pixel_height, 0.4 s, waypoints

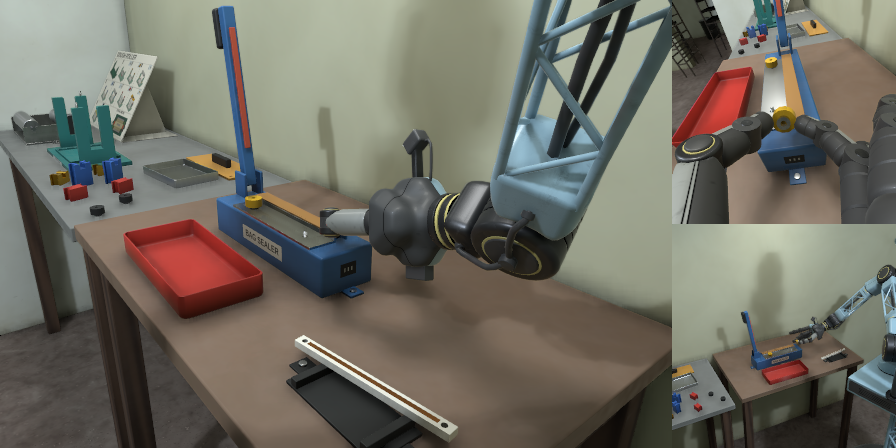R 18 251 654, -57 31 76, 82 20 54, 22, tips 0 -23 175, 30 104 173, 0 21 178, -30 95 176. Camera 355, 0 36 93, 100 -1 0

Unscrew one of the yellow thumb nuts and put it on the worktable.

R354223099532495499485t500511496i500504498m500483494r500500500
